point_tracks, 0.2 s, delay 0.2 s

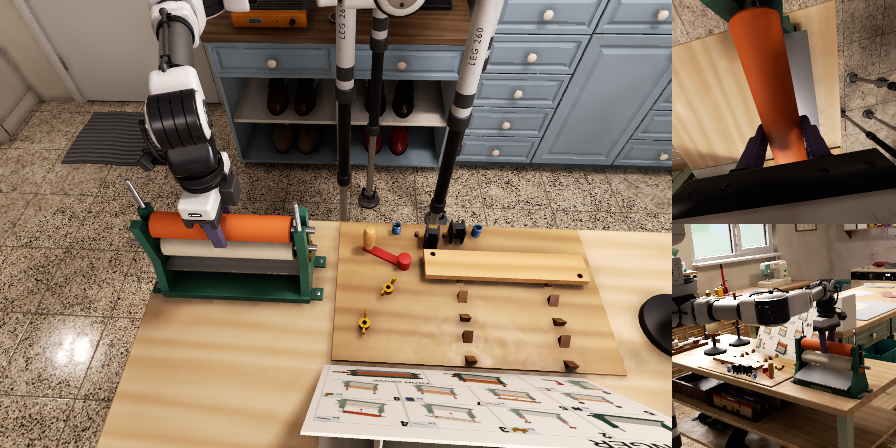R -185 7 690, 2 60 80, 6 -80 59, 44. Base. Camera 707, -2 -60 -80
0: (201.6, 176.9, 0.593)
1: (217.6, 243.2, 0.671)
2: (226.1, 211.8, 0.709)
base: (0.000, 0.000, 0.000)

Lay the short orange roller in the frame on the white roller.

0: (203.3, 180.1, 0.600)
1: (218.1, 248.3, 0.674)
2: (228.0, 211.8, 0.718)
